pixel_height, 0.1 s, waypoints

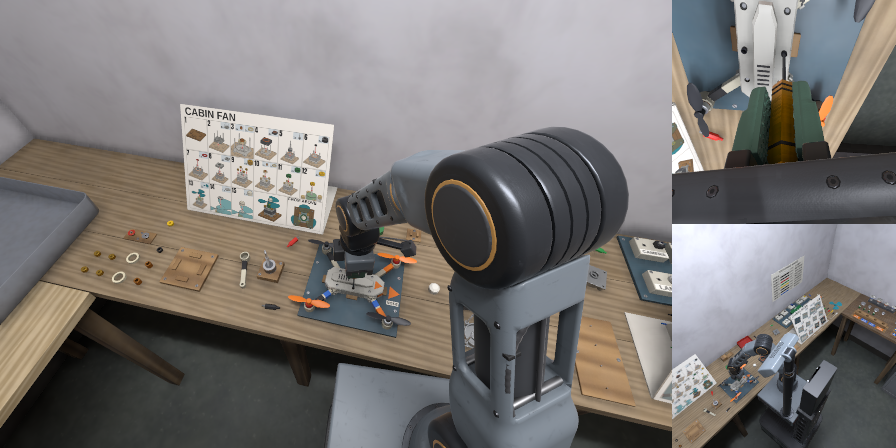R 43 618 360, 0 100 0, 7 0 -100, 17. Base. Head 8 52. Camera 748, 0 79 62, 100 0 0

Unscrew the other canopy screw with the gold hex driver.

R354268125500512500483 B500500500 E498500
